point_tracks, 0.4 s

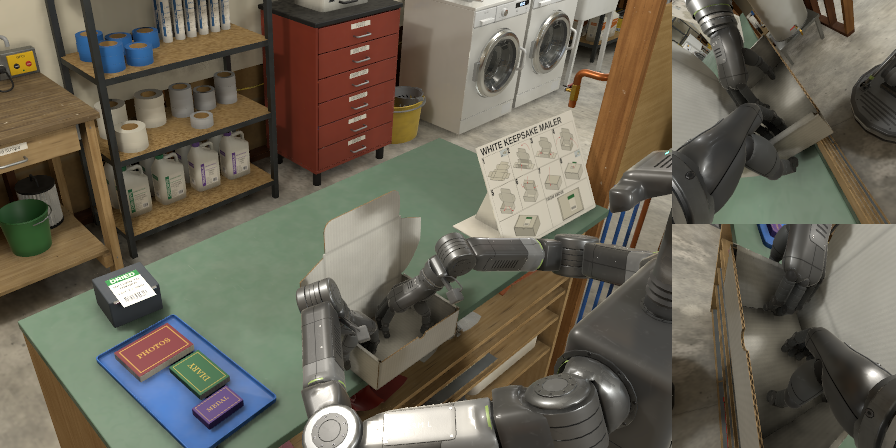R 155 238 1452, 5 82 57, -100 6 -1, 68, tips 15 6 124, 21 89 126, 3 89 125, -13 89 122, -28 90 109. L 44 284 1365, -6 86 51, -74 30 -60, 44, tips 15 -20 124, 21 -77 126, 4 -79 125, -12 -76 122, -27 -77 109. Base. Camera 1869, 1 -84 -54
0: (405.0, 288.5, 1.383)
1: (423.7, 327.9, 1.453)
2: (384.6, 330.4, 1.452)
3: (0.015, 0.006, 0.124)
4: (0.021, 0.089, 0.126)
5: (0.003, 0.089, 0.125)
6: (-0.013, 0.089, 0.122)
7: (-0.028, 0.090, 0.109)
10: (360.5, 312.8, 1.305)
11: (344.9, 364.2, 1.346)
12: (366.5, 351.3, 1.385)
13: (0.015, -0.020, 0.124)
14: (0.021, -0.077, 0.126)
15: (0.004, -0.079, 0.125)
16: (-0.012, -0.076, 0.122)
17: (-0.027, -0.077, 0.109)
base: (0.000, 0.000, 0.000)

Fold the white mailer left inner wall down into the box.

0: (405.0, 292.8, 1.390)
1: (422.6, 331.1, 1.459)
2: (390.3, 334.2, 1.460)
4: (0.021, 0.079, 0.126)
5: (0.004, 0.088, 0.125)
6: (-0.013, 0.089, 0.121)
10: (361.7, 316.9, 1.315)
11: (345.5, 367.5, 1.354)
12: (363.2, 357.9, 1.387)
13: (0.015, -0.025, 0.123)
14: (0.021, -0.071, 0.125)
15: (0.004, -0.074, 0.124)
16: (-0.012, -0.073, 0.121)
17: (-0.027, -0.072, 0.109)
